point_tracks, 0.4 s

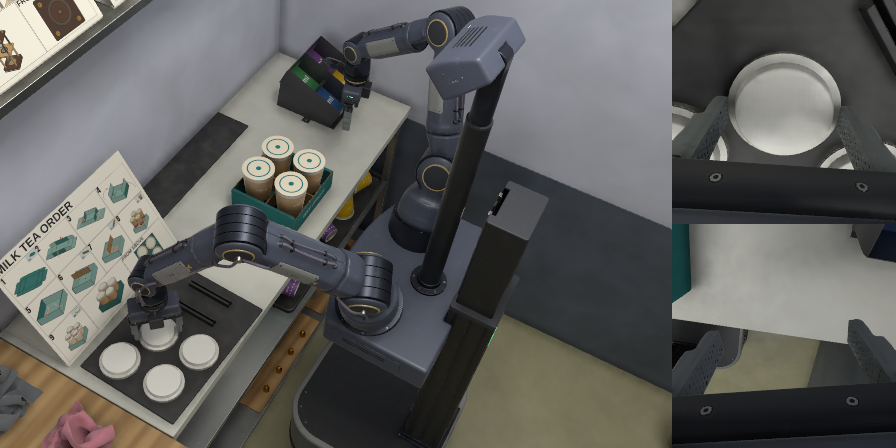R 42 -310 2069, -9 63 77, 23 -74 63, 101. L -418 249 1736, -9 63 77, 96 -16 25, 87. Base. Camera 1564, 9 -63 -77
0: (354.5, 78.7, 1.976)
1: (345.0, 126.3, 2.031)
2: (354.5, 98.4, 2.107)
10: (152.0, 301.1, 1.644)
11: (180.0, 324.7, 1.749)
12: (133.5, 333.7, 1.723)
base: (0.000, 0.000, 0.000)

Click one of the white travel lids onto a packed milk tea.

10: (152.3, 301.0, 1.644)
11: (176.6, 325.3, 1.748)
12: (137.5, 332.9, 1.725)
base: (0.000, 0.000, -0.001)
